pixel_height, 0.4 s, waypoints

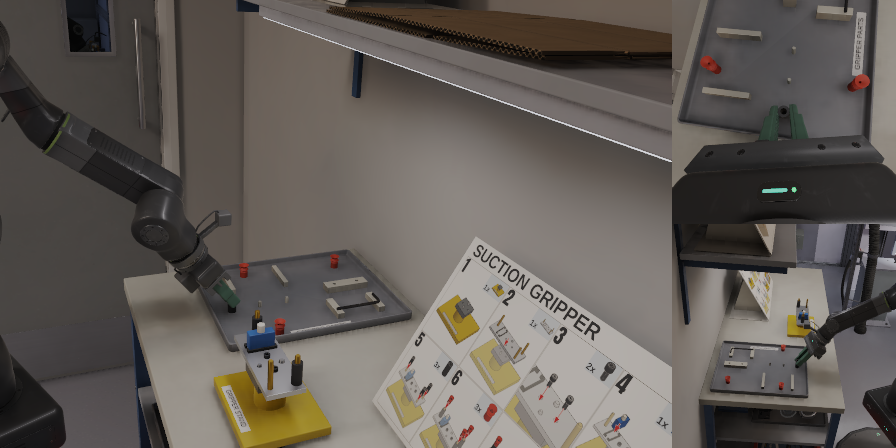R -164 608 1088, 48 81 35, 59 0 -81, 15. Base. Camera 644, 2 38 92, 100 -6 0

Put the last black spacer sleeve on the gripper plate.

R229266103500501500485 B500500500
